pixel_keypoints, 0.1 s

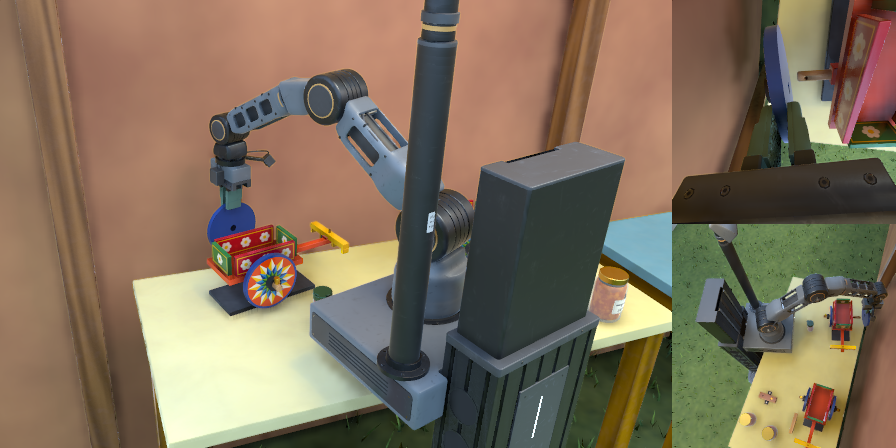R -255 -54 1556, -6 90 44, 66 36 -65, 11. Base. Camera 1585, 4 -90 -44

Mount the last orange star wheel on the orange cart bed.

R392420507391486505395491509 B500500500
